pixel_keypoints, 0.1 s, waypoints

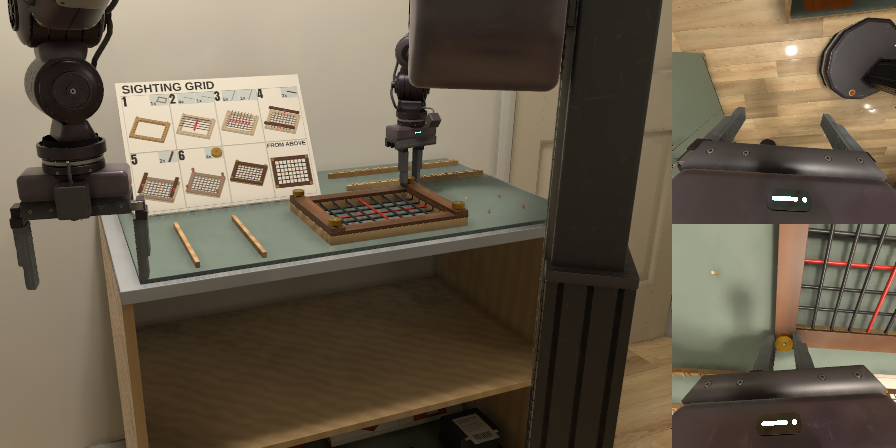R 170 -109 1561, 1 95 32, -85 17 -49, 24. L -281 55 773, 1 95 32, 98 -7 20, 110. Base. Camera 463, 0 -95 -32

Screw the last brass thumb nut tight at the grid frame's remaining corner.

R574350500576427494568427507 L241418500312564500193578499 B500499500
